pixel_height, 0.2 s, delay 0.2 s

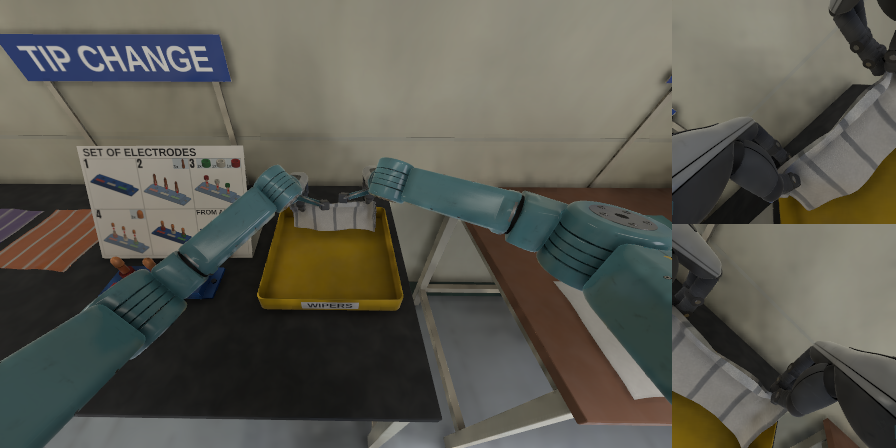R 86 394 524, 1 96 29, 1 -29 96, 0, tips 15 41 124, 22 50 126, 6 50 124. L -92 416 531, 0 96 29, -1 29 -96, 0, tips 15 -31 124, 22 -45 124, 4 -46 124. Base. Head 0 43. Camera 537, 0 68 73, 100 0 0

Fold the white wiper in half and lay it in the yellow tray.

R365191132503500500500t506538478i496472484m499488493 L304196110503500500500t501488496i499507497m500502499
